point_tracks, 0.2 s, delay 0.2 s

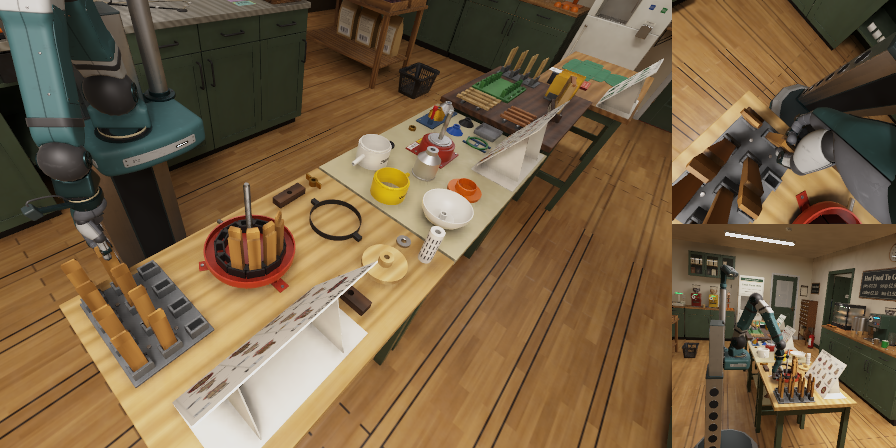R -504 72 754, 33 88 33, -67 -3 74, 0, tips 18 54 118, 23 62 91, 5 63 94. Base. Camera 1585, 13 -69 -71
0: (76.7, 207.0, 0.715)
1: (109.1, 255.9, 0.747)
2: (107.6, 255.0, 0.762)
3: (0.018, 0.054, 0.118)
4: (0.023, 0.062, 0.091)
5: (0.005, 0.063, 0.094)
base: (0.000, 0.000, 0.000)

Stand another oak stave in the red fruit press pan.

0: (63.5, 183.8, 0.670)
1: (98.7, 236.9, 0.702)
2: (97.3, 236.4, 0.717)
3: (0.019, 0.060, 0.114)
4: (0.023, 0.062, 0.092)
